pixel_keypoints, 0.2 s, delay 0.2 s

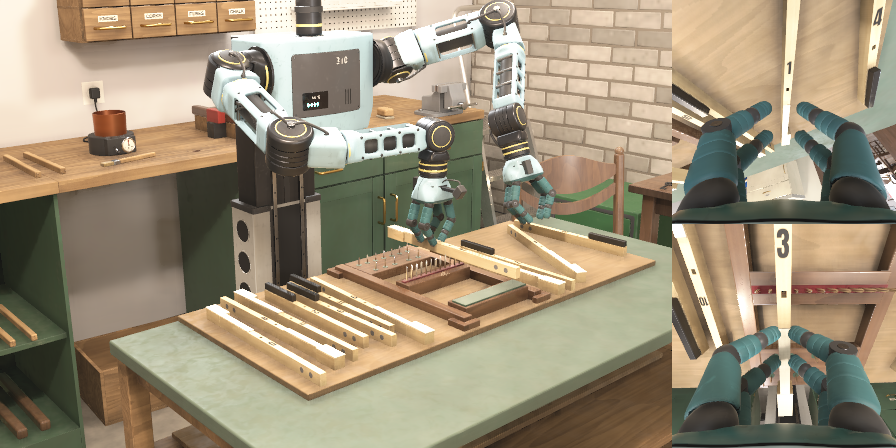R 202 28 1837, 0 96 26, -78 17 -60, 6, tips 19 -11 130, 19 12 130, -19 12 130, -19 -10 130. L 442 -19 1934, 27 96 -1, 95 -26 16, 25, tips 19 21 131, 19 -20 131, -19 -21 131, -19 21 131. Base. Camera 652, -2 -96 -29

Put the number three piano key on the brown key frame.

R595444502597525501590527503t500521489i500463473m500463473r500534475 Li500500500m500500500r500500500 B500500500
